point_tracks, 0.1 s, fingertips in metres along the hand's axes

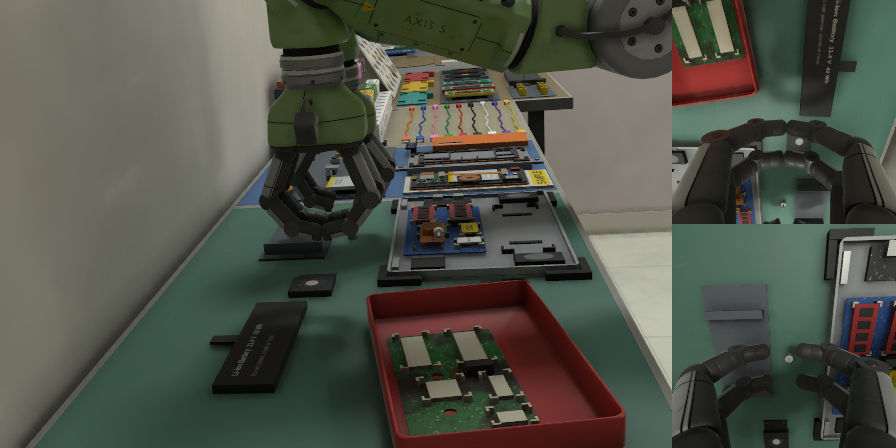R 12 -21 1057, 9 94 32, 99 -4 -14, 25, tips 19 -21 131, 18 20 131, -18 20 131, -18 -20 130. L -8 12 824, 8 95 29, -99 4 14, 0, tips 18 9 130, 18 -5 130, -18 -6 130, -18 7 130. Base. Camera 324, -8 -95 -29
0: (336.5, 112.5, 1.019)
1: (327.2, 207.1, 1.060)
2: (362.2, 205.4, 1.054)
3 thumb: (0.019, -0.021, 0.131)
4 index: (0.018, 0.020, 0.131)
5 middle: (-0.018, 0.020, 0.131)
6 ring: (-0.018, -0.020, 0.130)
10: (315.9, 114.1, 0.790)
11: (316.7, 235.5, 0.826)
12: (336.8, 234.7, 0.823)
13 thumb: (0.018, 0.009, 0.130)
14 index: (0.018, -0.005, 0.130)
15 middle: (-0.018, -0.006, 0.130)
16 ring: (-0.018, 0.007, 0.130)
base: (0.000, 0.000, 0.000)

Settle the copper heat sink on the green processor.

0: (355.5, 110.7, 1.005)
1: (343.9, 206.9, 1.046)
2: (382.0, 205.1, 1.040)
3 thumb: (0.019, -0.022, 0.131)
4 index: (0.018, 0.022, 0.131)
5 middle: (-0.018, 0.022, 0.130)
6 ring: (-0.018, -0.022, 0.130)
10: (316.1, 114.0, 0.790)
11: (316.7, 235.5, 0.826)
12: (337.1, 234.7, 0.823)
13 thumb: (0.018, 0.007, 0.130)
14 index: (0.018, -0.002, 0.129)
15 middle: (-0.018, -0.005, 0.129)
16 ring: (-0.018, 0.005, 0.129)
